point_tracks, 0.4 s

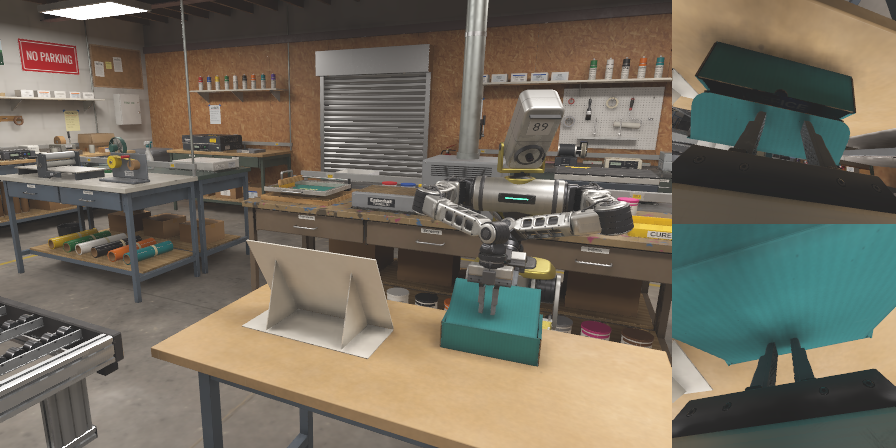R 409 230 1268, -5 99 14, 91 10 -40, 20. L 488 193 1380, -29 85 -45, 91 10 -40, 50. Base. Camera 638, 0 -97 -23
0: (490.2, 264.7, 1.251)
1: (478.5, 306.8, 1.276)
2: (493.9, 309.3, 1.260)
10: (505.8, 253.0, 1.434)
11: (513.4, 290.4, 1.366)
12: (488.5, 286.8, 1.394)
base: (0.000, 0.000, 0.000)

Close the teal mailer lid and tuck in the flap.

0: (490.2, 265.6, 1.254)
1: (478.6, 307.6, 1.278)
2: (493.9, 310.1, 1.262)
10: (505.2, 259.0, 1.425)
11: (512.9, 297.0, 1.358)
12: (487.8, 293.2, 1.385)
